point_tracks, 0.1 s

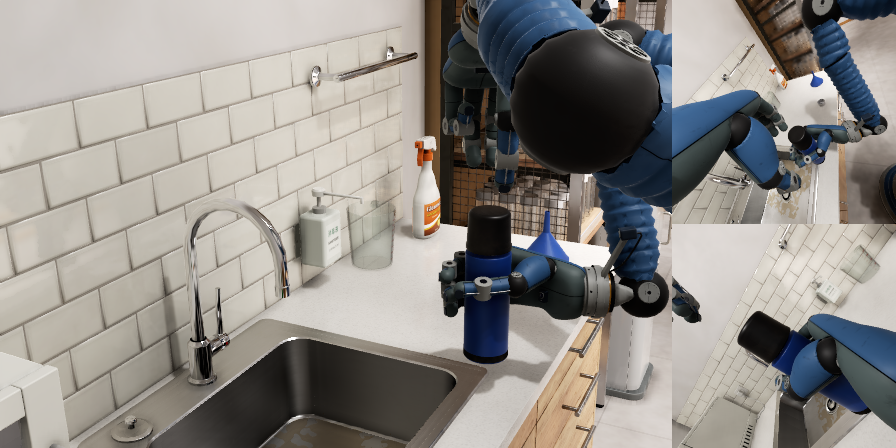R 201 101 1334, -86 18 -47, -50 -27 82, 7, tips 27 57 196, 37 97 197, 7 83 197, -22 88 192. L 234 -91 1206, 3 95 32, 6 32 -94, 103, tips 26 -10 198, 41 -139 200, 11 -139 199, -18 -65 106. Camera 743, -3 -95 -32
0: (512.8, 269.6, 1.390)
1: (462.4, 287.3, 1.323)
2: (452.2, 281.8, 1.345)
3: (0.027, 0.057, 0.196)
4: (0.037, 0.097, 0.197)
5: (0.007, 0.083, 0.197)
6: (-0.022, 0.088, 0.192)
10: (494.9, 80.6, 1.167)
11: (502.8, 172.6, 1.148)
12: (483.0, 151.6, 1.264)
13: (0.026, -0.010, 0.198)
14: (0.041, -0.139, 0.200)
15: (0.011, -0.139, 0.199)
16: (-0.018, -0.065, 0.106)

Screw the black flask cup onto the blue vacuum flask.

0: (509.9, 256.2, 1.469)
1: (460.7, 272.6, 1.405)
2: (453.5, 268.9, 1.422)
3: (0.030, 0.071, 0.192)
4: (0.037, 0.089, 0.196)
5: (0.007, 0.082, 0.197)
6: (-0.022, 0.087, 0.191)
10: (494.7, 80.1, 1.166)
11: (502.6, 172.1, 1.147)
12: (482.8, 151.3, 1.263)
15: (0.011, -0.139, 0.200)
